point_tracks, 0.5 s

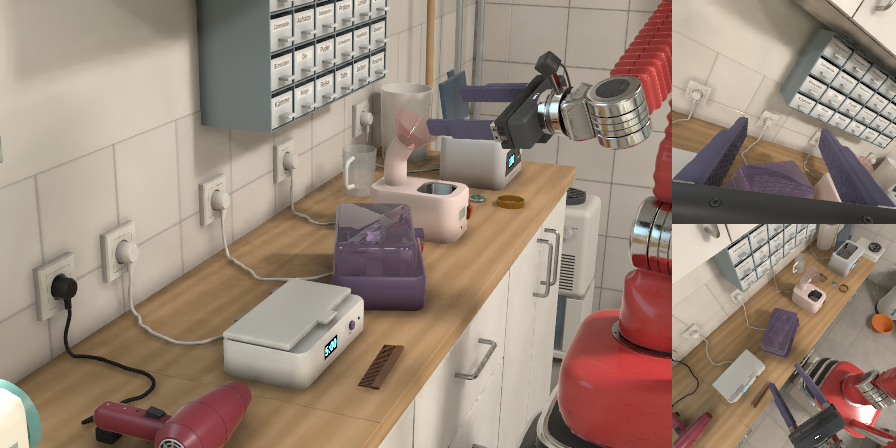R 177 -173 1542, -74 -9 67, 58 -59 56, 85. Camera 1592, 1 -95 -33
0: (519.8, 110.2, 1.462)
1: (433.6, 127.8, 1.512)
2: (469.1, 91.3, 1.572)

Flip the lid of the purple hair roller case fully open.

0: (470.8, 126.9, 1.567)
1: (399.6, 141.7, 1.623)
2: (408.9, 129.3, 1.649)
